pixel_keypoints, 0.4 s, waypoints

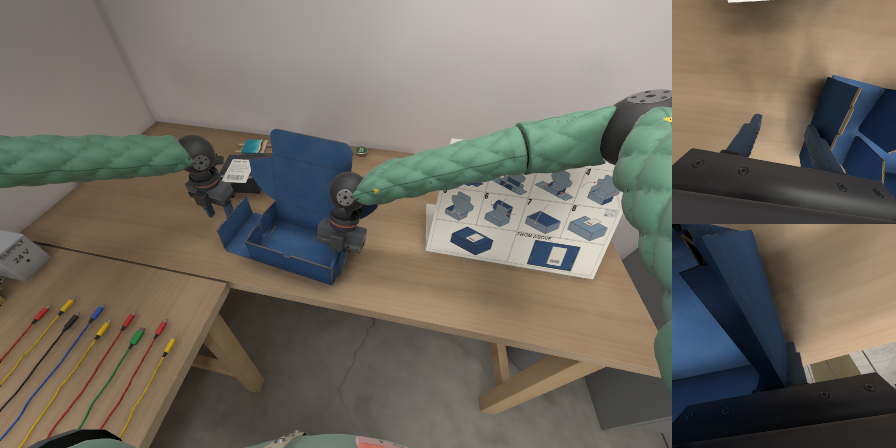R 1 111 746, -13 88 45, 94 26 -23, 9. L -329 -24 836, 0 66 75, 94 26 -23, 60. Base. Head 2 48. Camera 656, 0 -66 -75

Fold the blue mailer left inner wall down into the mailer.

R507507518495568505503571508 L372450536398501531373490533 B500500500 E501500
